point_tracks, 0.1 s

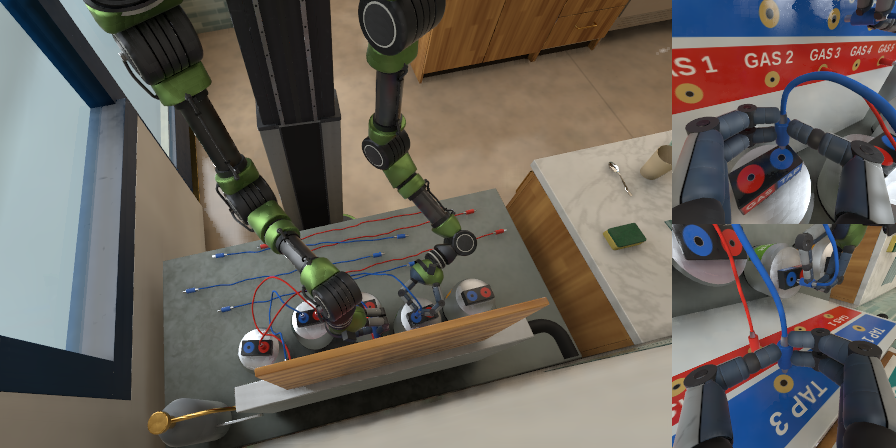R 98 255 901, 65 35 67, 73 -53 -44, 6, tips 0 -11 127, 12 12 130, -12 13 131. L 222 244 1001, -27 92 -29, -95 -21 22, 6, tips 0 11 127, 12 -12 130, -12 -13 131. Base. Camera 1250, -3 -46 -89
0: (343.6, 319.4, 0.821)
1: (371.0, 330.3, 0.907)
2: (379.4, 325.9, 0.896)
3: (0.000, -0.011, 0.127)
4: (0.012, 0.012, 0.130)
5: (-0.012, 0.013, 0.131)
10: (426.3, 270.9, 1.035)
11: (412.5, 312.2, 1.003)
12: (422.3, 314.8, 0.998)
13: (0.000, 0.011, 0.127)
14: (0.012, -0.012, 0.130)
15: (-0.012, -0.013, 0.131)
base: (0.000, 0.000, 0.000)

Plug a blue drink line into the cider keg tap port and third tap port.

0: (345.3, 328.5, 0.811)
1: (373.8, 338.0, 0.896)
2: (380.3, 334.7, 0.887)
3: (0.000, 0.003, 0.117)
4: (0.012, -0.001, 0.123)
5: (-0.012, -0.001, 0.123)
10: (425.6, 273.3, 1.050)
11: (413.2, 314.4, 1.019)
12: (420.5, 316.3, 1.014)
13: (0.000, -0.004, 0.117)
14: (0.012, 0.001, 0.123)
15: (-0.012, 0.001, 0.123)
